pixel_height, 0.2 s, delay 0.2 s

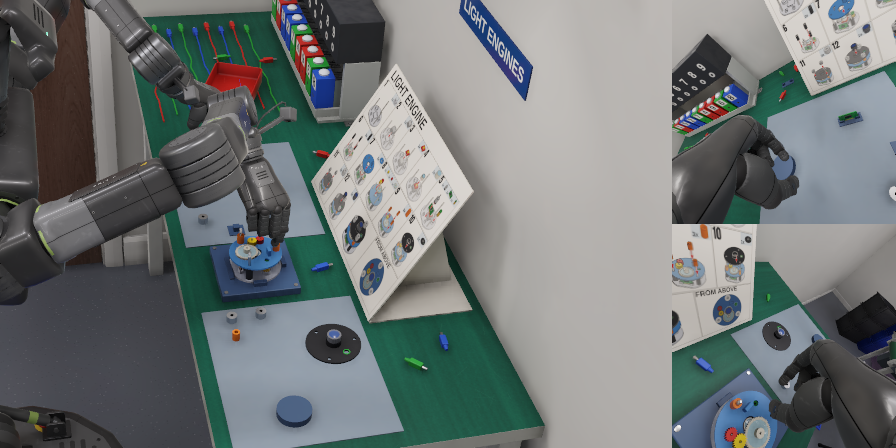R -28 1133 1450, -1 100 0, 58 0 -81, 11, tips 15 29 124, 15 65 126, 6 43 74, -10 40 66, -22 40 59. L -157 1134 1732, 0 100 0, -82 0 -57, 11, tips 15 -28 124, 15 -66 125, 6 -43 74, -10 -40 66, -21 -39 59. Base. Camera 1246, 5 60 79, 100 -8 0

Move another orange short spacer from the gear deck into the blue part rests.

R276224100500515499499t500501500i500500500m500500500r500500500l500500500 L209139111500500500501t500500500i500501500m500500500r500500500l500500500 B500500500
